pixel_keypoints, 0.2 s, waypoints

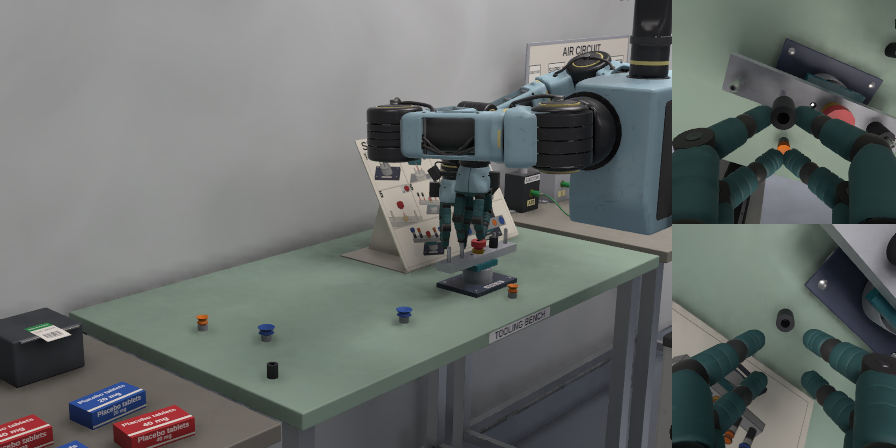R 248 32 2032, 0 97 25, -4 25 -97, 27, tips 19 -21 131, 19 22 131, -19 22 131, -19 -21 131. L 265 16 1871, 0 97 25, 39 -23 89, 12, tips 19 14 131, 19 -15 131, -19 -8 128, -19 7 128. Base. Camera 602, 0 -97 -25

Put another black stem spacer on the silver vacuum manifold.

R617438500614517501616526498i500500500m500500500r500500500 L636441503635528500633532506t500495498i501509497m500501499r500499499 B499499500
